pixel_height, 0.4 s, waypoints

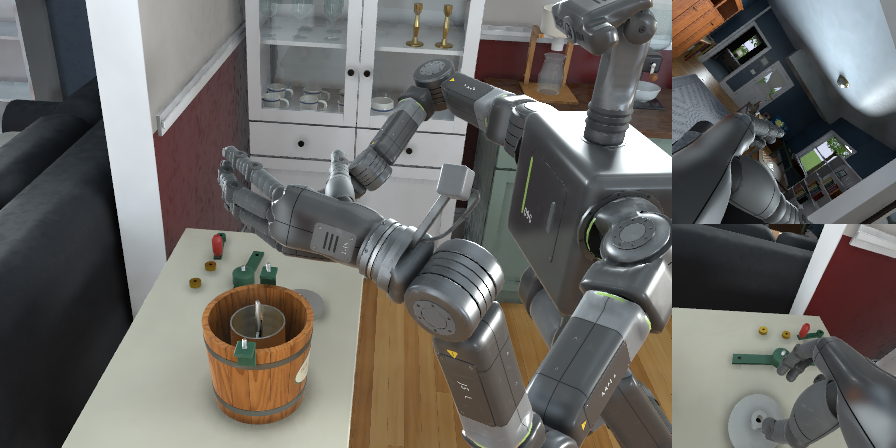R -40 763 1253, -22 94 -25, -80 -3 60, 51, tips 15 14 125, 24 80 125, 7 80 125, -10 40 66, -21 39 59. L -41 284 621, -33 -16 93, 93 11 35, 96, tips 15 12 123, 21 -106 124, 4 -106 125, -13 -107 122, -28 -104 102. Base. Camera 964, 2 50 87, 100 -4 0

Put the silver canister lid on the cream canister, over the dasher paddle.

R303278081489523507501t500500500i500500500r500500500l500500500 L285159679 B500500500
